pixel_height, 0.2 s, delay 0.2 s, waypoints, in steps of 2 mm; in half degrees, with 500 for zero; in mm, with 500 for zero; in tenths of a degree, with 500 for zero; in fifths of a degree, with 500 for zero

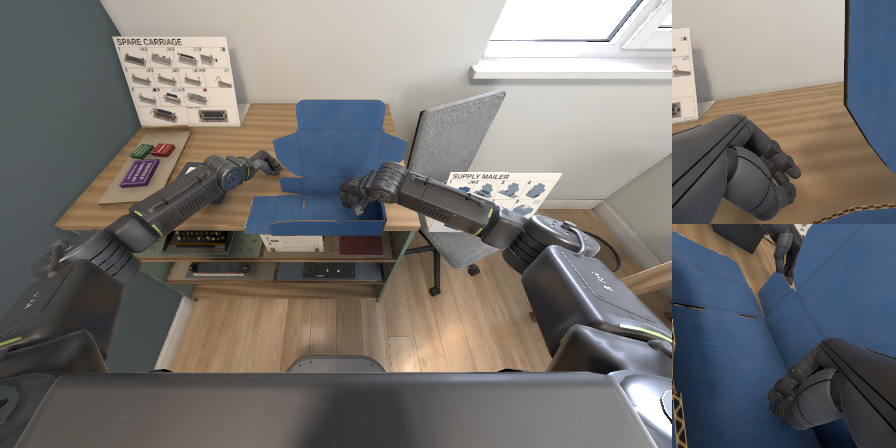R 34 506 429, -5 100 7, -62 -9 78, 0, tips 12 35 104, 18 42 106, 3 41 105, -11 42 102, -23 44 92. L -184 485 559, 56 78 26, 16 21 -97, 0, tips 7 -29 101, 18 -41 105, 3 -41 105, -11 -42 102, -23 -44 92. Base. Head 0 54. Camera 1339, 0 82 58, 100 0 0

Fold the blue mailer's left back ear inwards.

R346208406500500500501t501504499i499497499m500499499l500500500 L289169427500500500502t503502502i500500500m500501501r500500500l500500500 B500500500 E500499
